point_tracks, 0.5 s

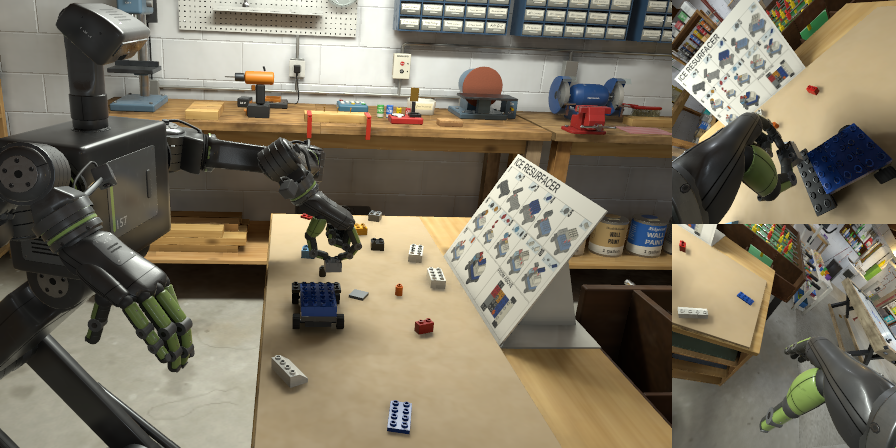R -230 138 708, -5 94 33, 97 12 -21, 96, tips 15 -12 123, 21 106 124, 4 106 125, -13 107 122, -28 104 102. L -6 72 1183, -3 94 34, -100 -1 -6, 8, tips 18 -31 106, 18 -62 108, 6 -45 63, -10 -43 56, -22 -42 51. Base. Camera 563, 5 -94 -33
0: (130.7, 245.5, 0.668)
1: (93.0, 333.6, 0.721)
2: (183.2, 349.9, 0.696)
3: (0.015, -0.012, 0.123)
4: (0.021, 0.106, 0.124)
5: (0.004, 0.106, 0.125)
6: (-0.013, 0.107, 0.122)
7: (-0.028, 0.104, 0.102)
10: (334.1, 201.1, 1.143)
11: (324.9, 260.0, 1.182)
12: (339.2, 260.1, 1.184)
13: (0.018, -0.031, 0.106)
14: (0.018, -0.062, 0.108)
15: (0.006, -0.045, 0.063)
16: (-0.010, -0.043, 0.056)
17: (-0.022, -0.042, 0.051)
base: (0.000, 0.000, 0.000)

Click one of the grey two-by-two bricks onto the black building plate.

0: (130.8, 245.6, 0.669)
1: (93.1, 333.7, 0.720)
2: (183.3, 350.0, 0.696)
10: (325.3, 206.5, 1.142)
11: (317.8, 265.2, 1.182)
12: (328.1, 265.4, 1.183)
13: (0.017, -0.034, 0.104)
14: (0.019, -0.056, 0.106)
15: (0.006, -0.045, 0.064)
16: (-0.010, -0.043, 0.057)
17: (-0.021, -0.042, 0.052)
